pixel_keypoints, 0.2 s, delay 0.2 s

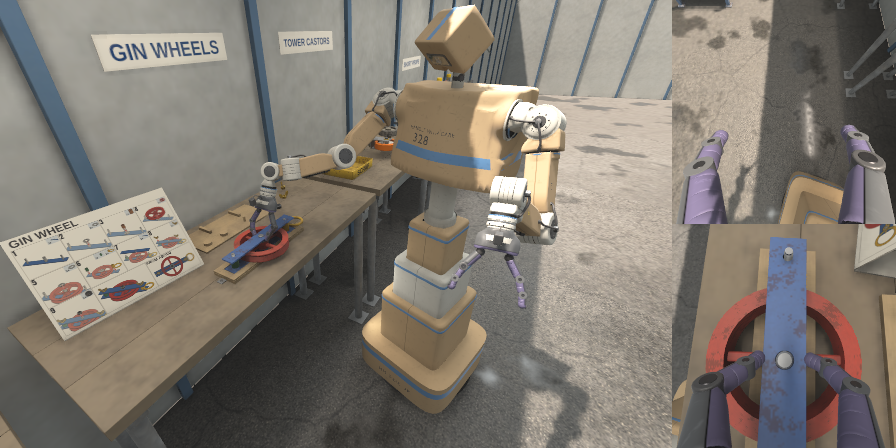R -275 41 1164, -19 97 14, -85 -24 46, 43, tips 0 -29 146, 0 30 146. L 343 156 722, -21 98 1, -89 -20 41, 126, tips 0 75 146, 0 -74 147. Base. Camera 678, -4 -86 -51

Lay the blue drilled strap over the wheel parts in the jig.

R430470503430519506421515500t500523492i500465486 L659524500i500500500 B500500500
